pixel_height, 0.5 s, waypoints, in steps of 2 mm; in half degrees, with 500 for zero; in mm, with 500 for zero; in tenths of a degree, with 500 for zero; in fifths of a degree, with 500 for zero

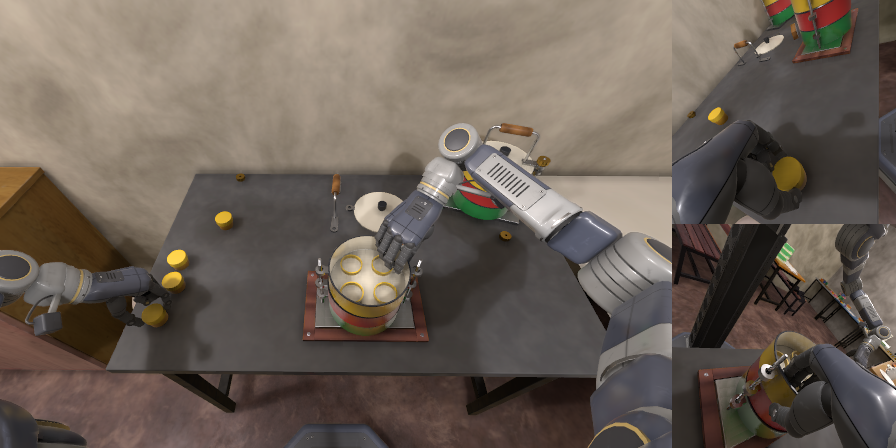R 131 506 327, -13 98 -15, -68 -20 -71, 19, tips 16 30 124, 21 65 125, 4 62 124, -12 60 121, -28 61 109. L -379 602 264, 12 98 -14, -75 0 -66, 24, tips 15 -19 125, 15 -73 126, 6 -44 74, -10 -40 66, -21 -39 60. Base. Head 0 50. Camera 1415, 0 77 64, 100 0 0

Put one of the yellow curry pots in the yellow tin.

R405245474501506499501t499499500i500500500m500502500r500505501l500505500 L172298437500500500483t501484497i502516496m500500495r500500495l501500495 B500500500 E500500
